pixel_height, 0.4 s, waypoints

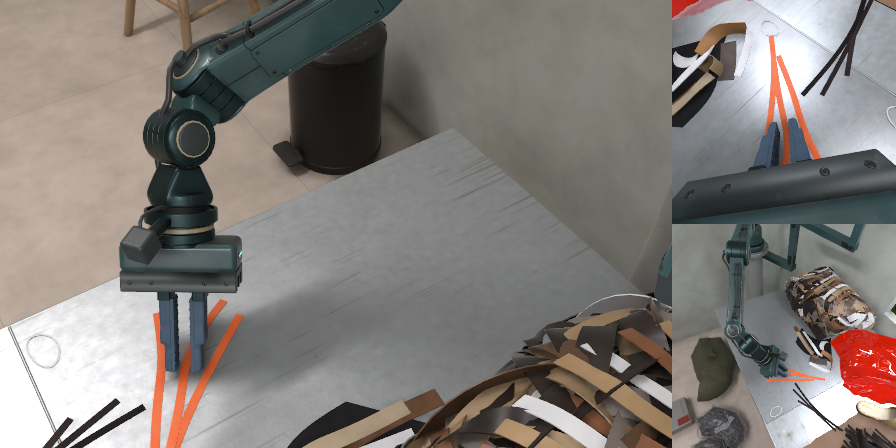R -150 670 443, -1 81 -59, -100 0 2, 14. Camera 686, 0 73 68, 100 0 0

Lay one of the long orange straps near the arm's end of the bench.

R183353021500500500496
